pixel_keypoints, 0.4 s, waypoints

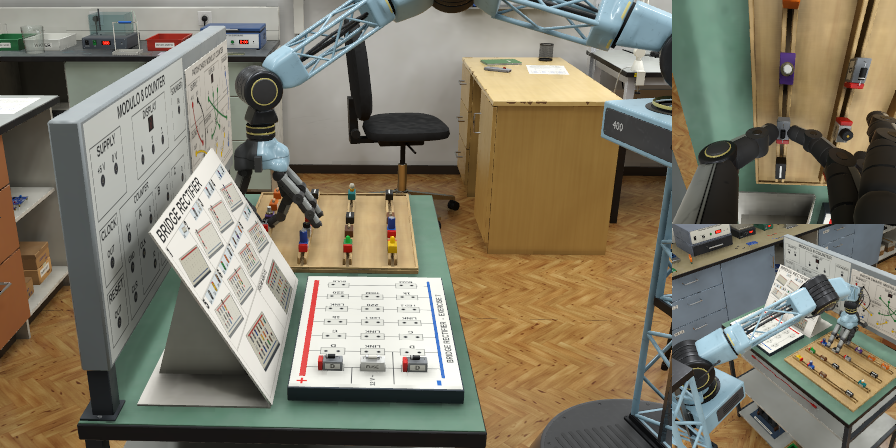R -151 -13 1654, 1 94 35, 100 0 -4, 10, tips 0 -19 175, 30 111 168, 0 14 177, -30 111 168. Camera 630, -1 -94 -35

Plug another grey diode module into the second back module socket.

R430375457427460458436460458t500534481i500488507m500450465r500488508
